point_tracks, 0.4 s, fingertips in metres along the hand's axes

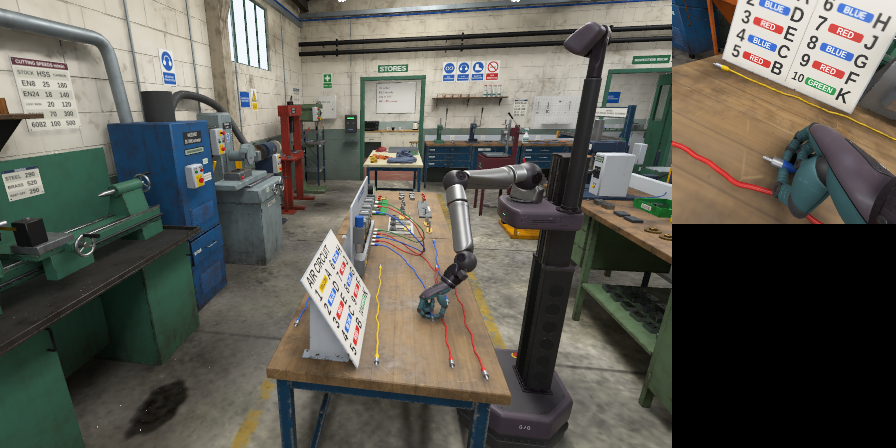R 331 335 1269, -3 100 -3, -99 -3 14, 1, tips 18 34 106, 19 56 107, 7 43 66, -9 40 59, -21 40 53. Base. Camera 709, -2 -95 -31
0: (430.9, 284.5, 1.273)
1: (433.1, 319.3, 1.267)
2: (427.0, 318.9, 1.270)
3 thumb: (0.018, 0.034, 0.106)
4 index: (0.019, 0.056, 0.107)
5 middle: (0.007, 0.043, 0.066)
6 ring: (-0.009, 0.040, 0.059)
7 little: (-0.021, 0.040, 0.053)
base: (0.000, 0.000, 0.000)

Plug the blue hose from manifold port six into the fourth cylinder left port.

0: (430.7, 282.8, 1.274)
1: (432.7, 317.6, 1.269)
2: (426.8, 317.2, 1.272)
3 thumb: (0.020, 0.056, 0.093)
4 index: (0.023, 0.038, 0.095)
5 middle: (0.007, 0.044, 0.063)
6 ring: (-0.010, 0.041, 0.057)
7 little: (-0.021, 0.041, 0.052)
